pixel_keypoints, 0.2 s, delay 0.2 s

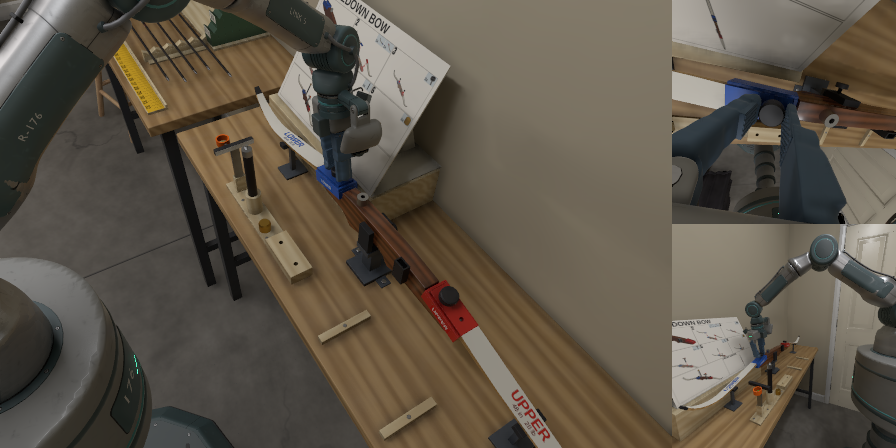R 13 -101 976, 9 78 62, 46 52 -72, 30. Base. Camera 843, 3 -65 -76

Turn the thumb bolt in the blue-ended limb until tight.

R492341501501419490496427513 B500500500
